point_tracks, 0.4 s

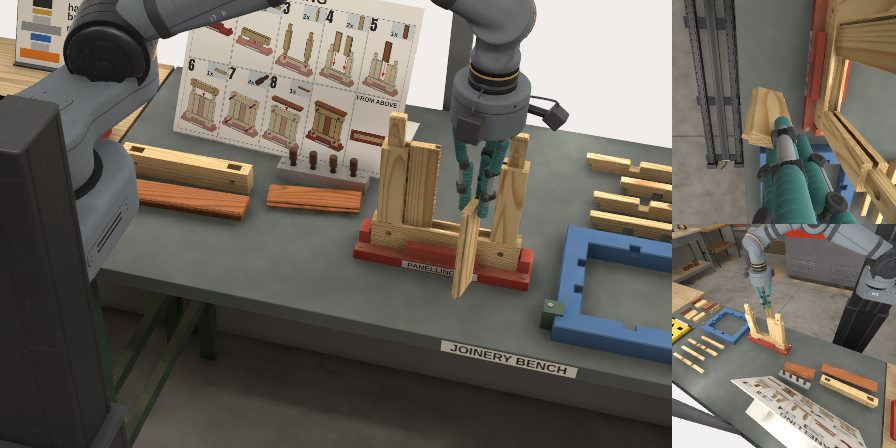R 197 -31 1462, -2 77 64, -50 -56 66, 16. Base. Camera 1914, 3 -77 -64
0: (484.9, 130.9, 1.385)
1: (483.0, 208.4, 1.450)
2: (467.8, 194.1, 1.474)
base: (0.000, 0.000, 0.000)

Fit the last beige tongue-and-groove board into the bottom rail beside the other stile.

0: (482.6, 118.3, 1.390)
1: (478.8, 191.7, 1.463)
2: (466.3, 186.4, 1.472)
